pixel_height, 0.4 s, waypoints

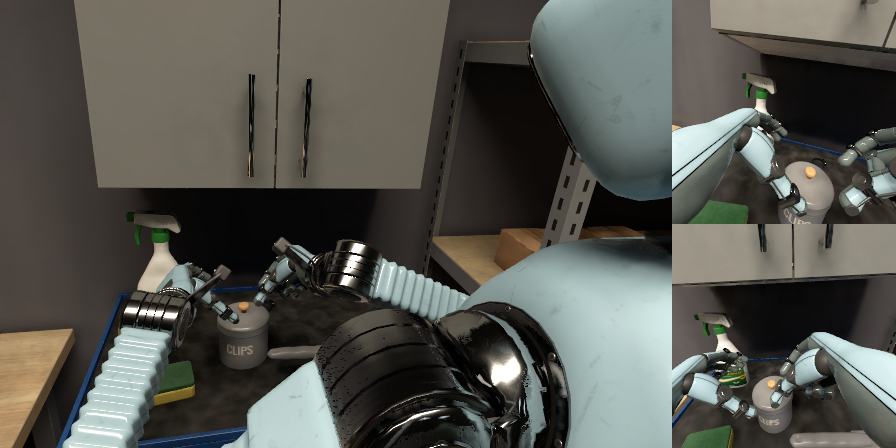R -98 393 660, -66 75 -3, -5 0 100, 18, tips 17 59 127, 16 118 127, 7 70 81, -9 63 72, -20 61 63. L -187 425 675, 56 67 49, 61 6 -79, 108, tips 16 -23 126, 25 -155 127, 7 -155 127, -11 -156 122, -28 -156 103. Camera 580, 3 36 93, 100 -8 0

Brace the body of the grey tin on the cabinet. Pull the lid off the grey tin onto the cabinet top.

R258289161500500500499t499500499m500499500r500500500l501500501 L224331065505513494500m500500500
